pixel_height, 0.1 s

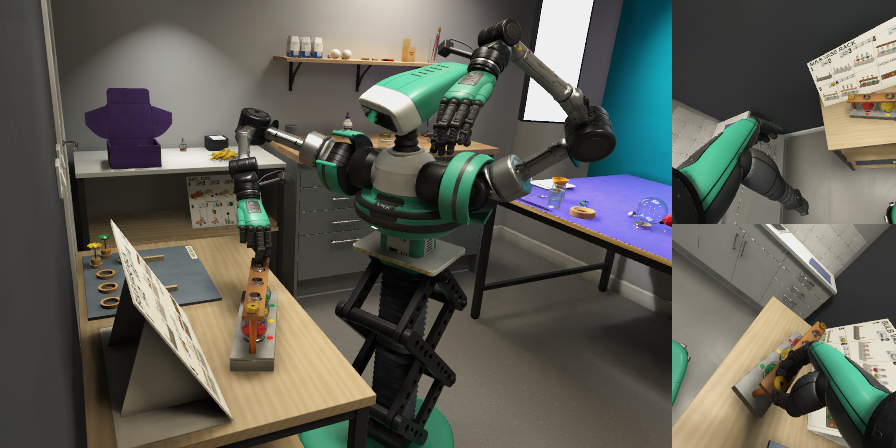R -163 512 1244, 0 100 0, 38 0 -92, 18, tips 16 30 124, 24 64 125, 6 63 125, -10 43 56, -22 42 51. L 228 171 1004, 0 100 0, 64 0 77, 96, tips 15 12 123, 21 -106 124, 4 -106 125, -13 -107 122, -28 -104 102. Base. Camera 656, 2 32 95, 100 -5 0

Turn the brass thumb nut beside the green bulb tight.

R259253145500498501485t501504499i500498499m500498499r500500500l500500500 L452143485500500500500 B500500500
